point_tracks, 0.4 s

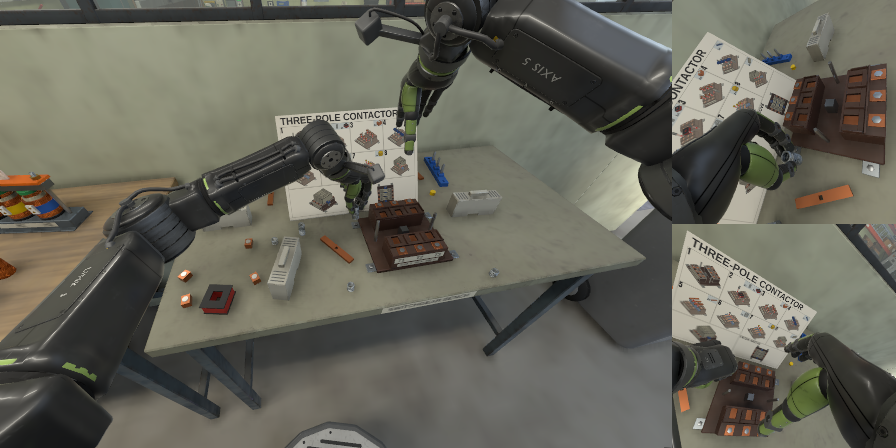R 133 -173 478, 0 72 69, 9 -69 72, 96, tips 15 -12 123, 21 106 124, 4 106 125, -13 107 122, -28 104 102. L 49 -44 618, -1 72 69, -61 54 -58, 11, tips 15 -32 124, 24 -58 125, 6 -59 125, -10 -42 59, -22 -40 53. Base. Camera 535, 0 -72 -70
0: (419.2, 58.8, 0.395)
1: (408.1, 147.0, 0.437)
2: (401.7, 120.5, 0.520)
3: (0.015, -0.012, 0.123)
4: (0.021, 0.106, 0.124)
5: (0.004, 0.106, 0.125)
6: (-0.013, 0.107, 0.122)
7: (-0.028, 0.104, 0.102)
10: (358.6, 162.0, 0.535)
11: (351.3, 208.5, 0.609)
12: (358.5, 202.2, 0.627)
13: (0.015, -0.032, 0.124)
14: (0.024, -0.058, 0.125)
15: (0.006, -0.059, 0.125)
16: (-0.010, -0.042, 0.059)
17: (-0.022, -0.040, 0.053)
base: (0.000, 0.000, 0.000)

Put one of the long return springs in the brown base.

0: (420.2, 59.1, 0.395)
1: (409.0, 147.2, 0.437)
2: (402.4, 120.7, 0.520)
10: (388.9, 163.9, 0.531)
11: (378.4, 208.7, 0.610)
12: (383.9, 205.4, 0.619)
13: (0.015, -0.037, 0.123)
14: (0.023, -0.055, 0.124)
15: (0.006, -0.057, 0.124)
